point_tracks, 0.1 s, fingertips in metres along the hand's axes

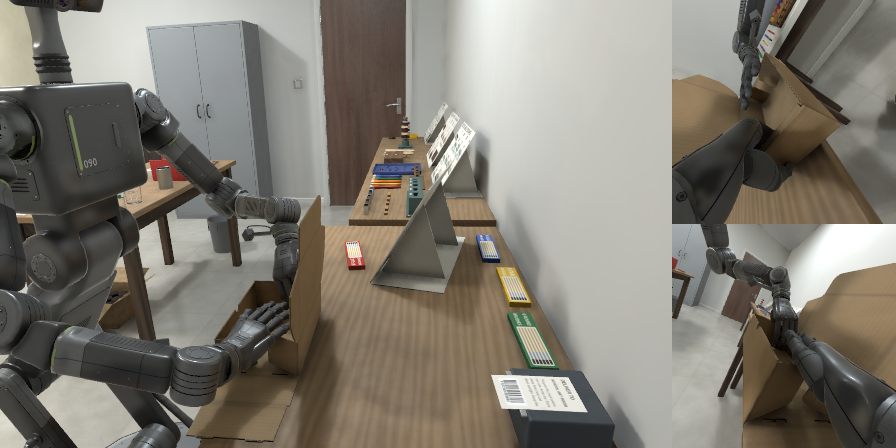R -159 257 909, 12 57 81, 41 -77 49, 28, tips 52 105 74, 26 143 97, 4 153 102, -18 145 98, -40 123 85. L -94 181 1086, 34 91 24, 14 -30 94, 4, tips 16 -40 122, 21 -59 124, 4 -59 125, -12 -60 122, -28 -59 109. Base. Camera 535, -4 -95 -31
0: (236.9, 329.2, 0.812)
1: (248.4, 363.9, 0.897)
2: (260.6, 341.8, 0.921)
3 thumb: (0.052, 0.105, 0.074)
4 index: (0.026, 0.143, 0.097)
5 middle: (0.004, 0.153, 0.102)
6 ring: (-0.018, 0.145, 0.098)
7 little: (-0.040, 0.123, 0.085)
10: (276.4, 254.4, 1.057)
11: (296.4, 297.5, 1.097)
12: (294.1, 302.1, 1.075)
13 thumb: (0.016, -0.040, 0.122)
14 index: (0.021, -0.059, 0.124)
15 middle: (0.004, -0.059, 0.125)
16 ring: (-0.012, -0.060, 0.122)
17 little: (-0.028, -0.059, 0.109)
base: (0.000, 0.000, 0.000)

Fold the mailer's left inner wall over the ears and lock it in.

0: (237.0, 331.8, 0.813)
1: (248.4, 365.5, 0.899)
2: (260.3, 343.9, 0.922)
3 thumb: (0.050, 0.106, 0.074)
4 index: (0.027, 0.143, 0.098)
7 little: (-0.040, 0.122, 0.085)
10: (276.5, 254.4, 1.058)
11: (296.2, 297.7, 1.096)
12: (294.4, 301.6, 1.077)
13 thumb: (0.019, -0.065, 0.111)
14 index: (0.020, -0.047, 0.120)
15 middle: (0.005, -0.051, 0.121)
16 ring: (-0.012, -0.056, 0.120)
17 little: (-0.027, -0.058, 0.109)
